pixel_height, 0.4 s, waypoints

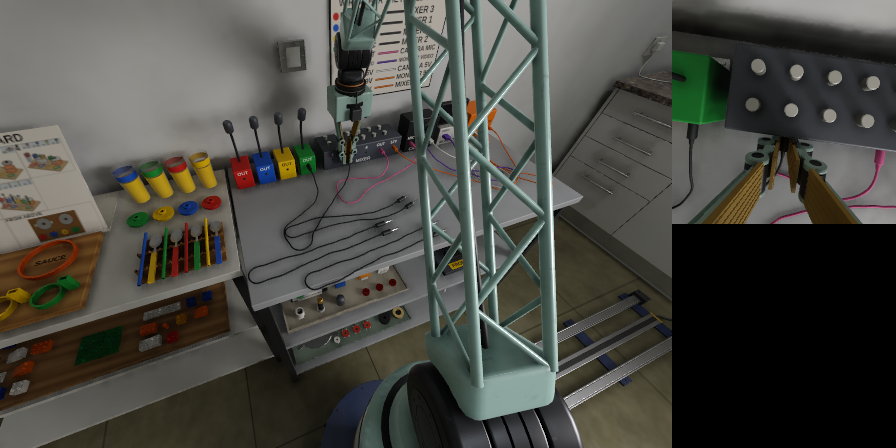R 37 548 838, -2 100 7, 93 -1 36, 12. Base. Head -22 47. Camera 607, 0 74 68, 100 0 0

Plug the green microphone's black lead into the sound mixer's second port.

R345155059500500500513 B500500500
